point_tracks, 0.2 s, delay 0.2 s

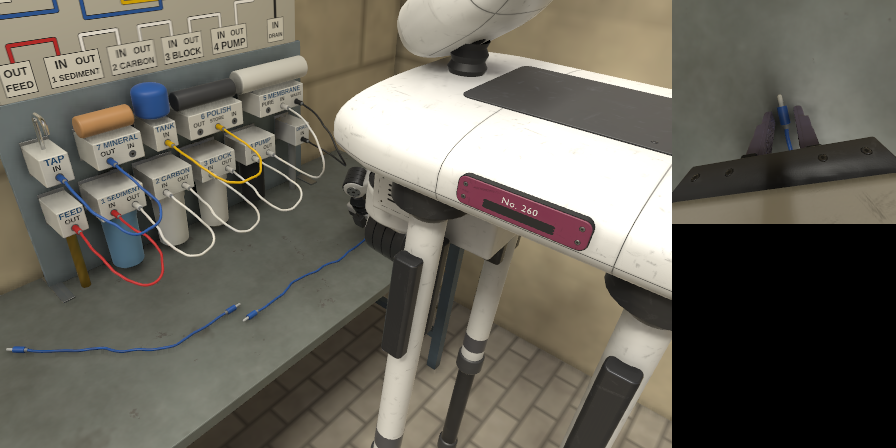R 115 22 1498, 27 60 76, 72 40 -57, 28. Base. Camera 855, 3 -83 -55
0: (364.5, 205.4, 1.407)
1: (367.4, 227.2, 1.512)
2: (379.6, 233.8, 1.484)
base: (0.000, 0.000, 0.000)

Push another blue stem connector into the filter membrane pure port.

0: (364.4, 205.8, 1.409)
1: (370.9, 229.6, 1.505)
2: (376.0, 232.4, 1.494)
